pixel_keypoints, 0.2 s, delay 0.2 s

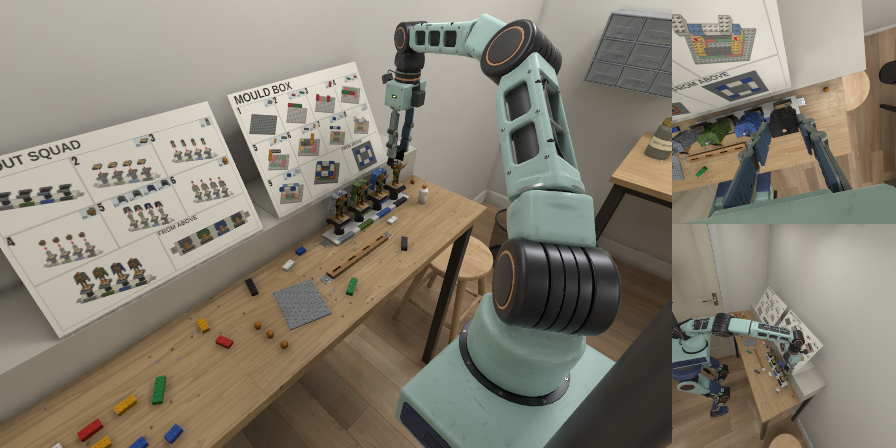R 176 -217 1028, -2 79 61, 71 -42 57, 45. Base. Camera 635, 1 -79 -61

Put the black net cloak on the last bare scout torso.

R566325504555391507567383501 B500500500
